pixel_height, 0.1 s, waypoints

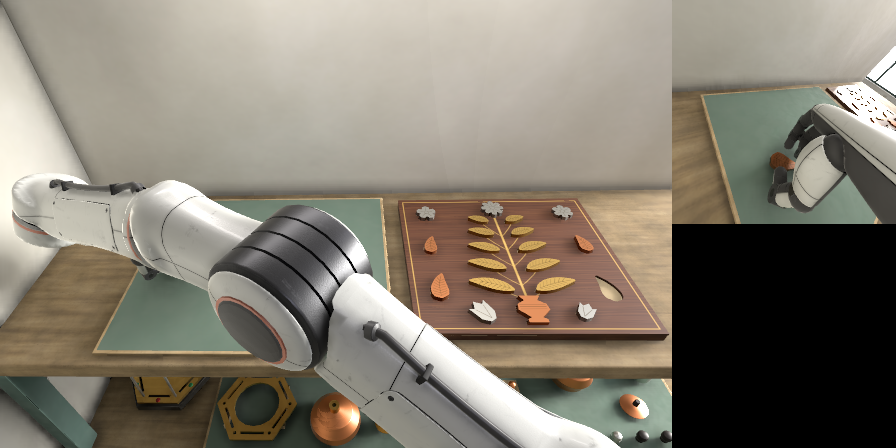R -320 576 574, -13 98 17, 80 0 60, 22, tips 24 36 154, 24 97 157, 9 62 105, -14 57 93, -30 55 85. Base. Camera 605, -2 65 76, 100 4 0

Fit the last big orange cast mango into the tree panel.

R181262030500501501501t500499501i500500500m500500500r500500500l500500500 B500500500
